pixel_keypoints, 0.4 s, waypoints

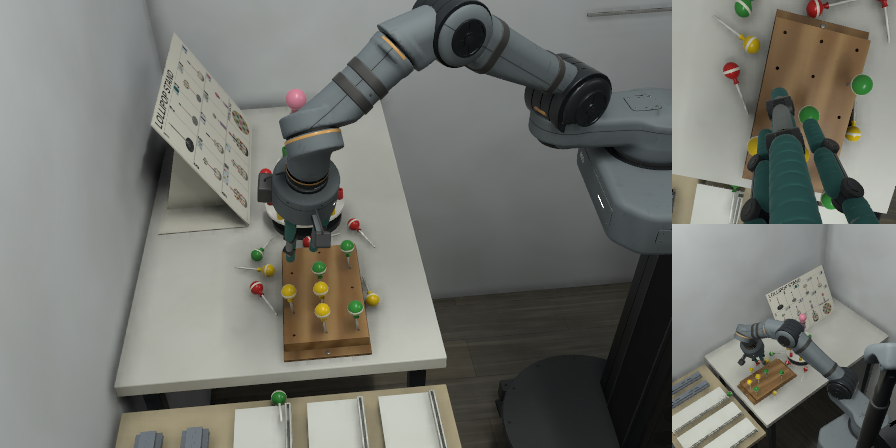R -64 34 1166, -11 53 84, 50 -71 50, 36. Base. Camera 906, -4 -77 -63

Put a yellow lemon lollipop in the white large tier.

R498555424487632429491586433 B500500500
